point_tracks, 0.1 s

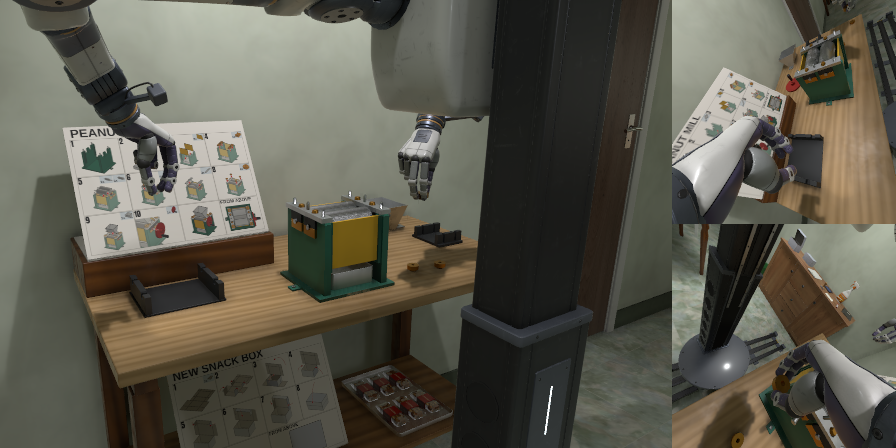R 192 -70 1205, -2 96 28, -46 24 -86, 20, tips 16 29 124, 24 64 125, 6 65 125, -10 43 56, -22 42 51. L -324 -69 993, -1 96 28, -38 25 -89, 17, tips 15 -31 124, 24 -63 126, 7 -63 125, -10 -40 66, -21 -39 60. Base. Camera 1261, 1 -96 -28
0: (425.5, 136.7, 1.172)
1: (424.8, 189.6, 1.222)
2: (418.9, 192.9, 1.188)
3: (0.016, 0.029, 0.124)
4: (0.024, 0.064, 0.125)
5: (0.006, 0.065, 0.125)
6: (-0.010, 0.043, 0.056)
7: (-0.022, 0.042, 0.051)
10: (152.2, 118.2, 0.960)
11: (150.5, 187.0, 0.977)
12: (164.1, 183.1, 1.010)
13: (0.015, -0.031, 0.124)
14: (0.024, -0.063, 0.126)
15: (0.007, -0.063, 0.125)
16: (-0.010, -0.040, 0.066)
17: (-0.021, -0.039, 0.060)
base: (0.000, 0.000, 0.000)

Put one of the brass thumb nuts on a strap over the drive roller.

0: (418.5, 131.8, 1.166)
1: (417.0, 185.8, 1.209)
2: (413.1, 187.8, 1.188)
3: (0.016, 0.044, 0.120)
4: (0.023, 0.057, 0.123)
5: (0.006, 0.058, 0.123)
6: (-0.010, 0.044, 0.056)
7: (-0.021, 0.042, 0.051)
10: (152.5, 118.0, 0.960)
11: (150.8, 186.7, 0.977)
12: (164.3, 182.9, 1.010)
13: (0.015, -0.032, 0.124)
